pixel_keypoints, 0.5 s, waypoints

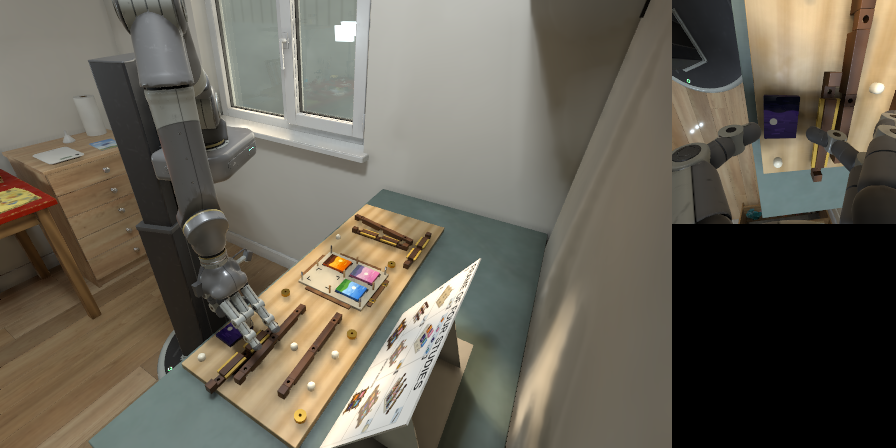R -259 237 854, 7 87 48, 81 23 -54, 58, tips 0 -42 166, 30 123 159, 0 39 168, -30 125 157. Base. Camera 729, 1 -84 -54

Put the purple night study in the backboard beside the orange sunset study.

R387602525387647525409667521t500500501i500503498m500500501r500500501 B500500500
